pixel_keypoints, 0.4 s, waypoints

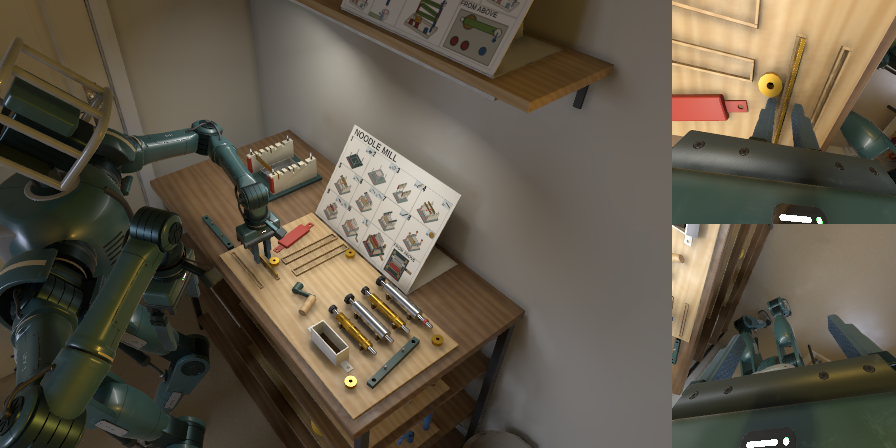R -274 165 942, 0 76 66, -13 65 -75, 110. L -203 88 1457, 1 76 65, -80 39 -45, 22. Base. Camera 1854, 0 -76 -65

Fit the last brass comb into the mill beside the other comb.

L421498501419552501432542501 B500500500
